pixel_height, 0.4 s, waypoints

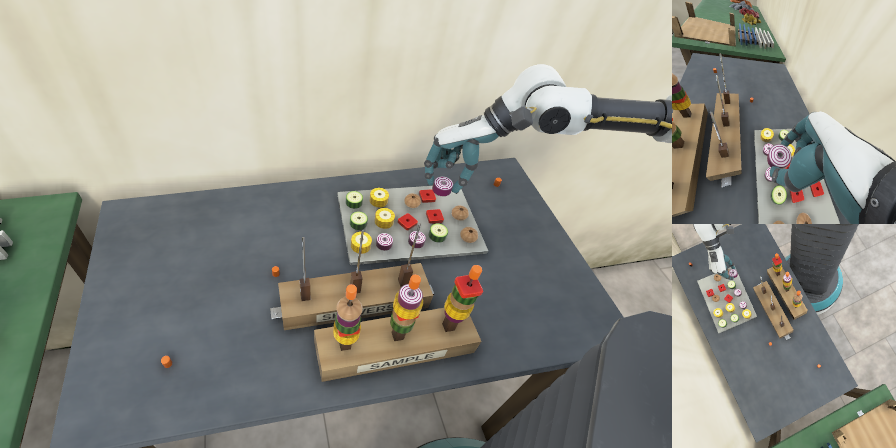R 224 572 597, -13 94 -31, -92 1 39, 20, tips 15 21 124, 15 68 126, 7 44 65, -10 42 58, -22 41 53. Base. Camera 791, 3 76 65, 100 -4 0

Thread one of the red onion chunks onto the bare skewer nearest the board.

R430197262499473500485t501507499i501493498m500500500r500500500l500500500 B500500500
